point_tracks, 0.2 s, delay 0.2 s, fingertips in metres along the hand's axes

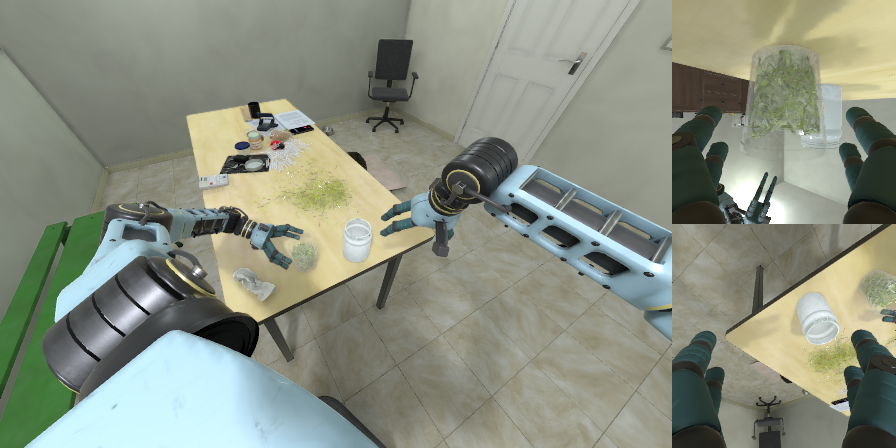R 176 10 505, -5 36 93, -99 -13 -1, 112, tips 19 -66 131, 19 66 131, -19 66 131, -19 -66 131. L -144 79 749, 89 42 19, 19 -71 68, 106, tips 19 61 131, 19 -61 131, -19 -61 131, -19 61 131. Camera 681, 0 -69 -72
0: (439.8, 203.7, 0.393)
1: (442.9, 231.3, 0.505)
2: (384.5, 223.5, 0.505)
3 thumb: (0.019, -0.066, 0.131)
4 index: (0.019, 0.066, 0.131)
5 middle: (-0.019, 0.066, 0.131)
6 ring: (-0.019, -0.066, 0.131)
10: (256.8, 232.1, 0.726)
11: (297.2, 232.8, 0.792)
12: (284.9, 262.7, 0.706)
13 thumb: (0.019, 0.061, 0.131)
14 index: (0.019, -0.061, 0.131)
15 middle: (-0.019, -0.061, 0.131)
16 ring: (-0.019, 0.061, 0.131)

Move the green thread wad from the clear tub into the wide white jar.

0: (439.8, 203.7, 0.393)
1: (442.8, 231.3, 0.505)
2: (384.5, 223.5, 0.505)
10: (268.0, 236.7, 0.732)
11: (306.8, 237.9, 0.795)
12: (296.7, 266.1, 0.715)
13 thumb: (0.019, 0.057, 0.132)
14 index: (0.019, -0.055, 0.133)
15 middle: (-0.019, -0.055, 0.133)
16 ring: (-0.019, 0.055, 0.133)
